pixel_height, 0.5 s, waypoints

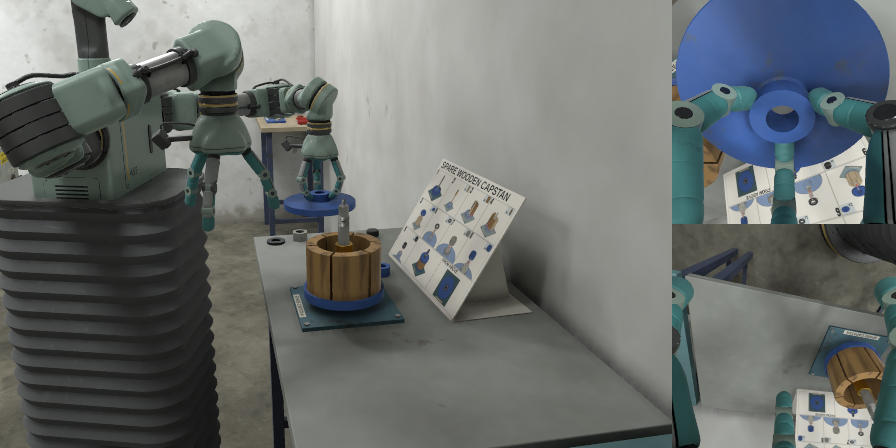R -179 272 952, 0 100 0, 12 0 99, 142, tips 0 -82 147, 71 41 147, -71 41 147. L -42 393 1498, 0 100 0, -17 0 98, 45, tips 0 30 146, 28 -16 146, -26 -14 146. Base. Camera 599, 0 30 95, 100 0 0

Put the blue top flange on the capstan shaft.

R223206327 L324152319500500500485t500475490i469518483m531517482 B500500500
